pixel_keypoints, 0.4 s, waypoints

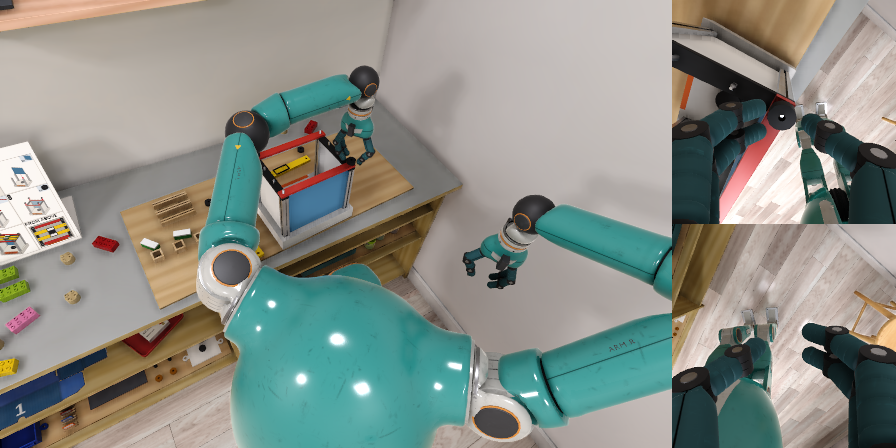R 339 119 871, -8 58 81, 92 35 -16, 31, tips 0 -25 145, 12 23 147, -12 23 147. L 47 -191 1068, -8 60 79, 86 44 -25, 30, tips 0 24 145, 12 -23 147, -12 -23 146. Base. Camera 1001, 8 -60 -79

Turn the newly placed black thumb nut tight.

R668534500635570499654580500t500501500i500499500m500499499 L521346501524394515506401487t500500500i500500500m500499500
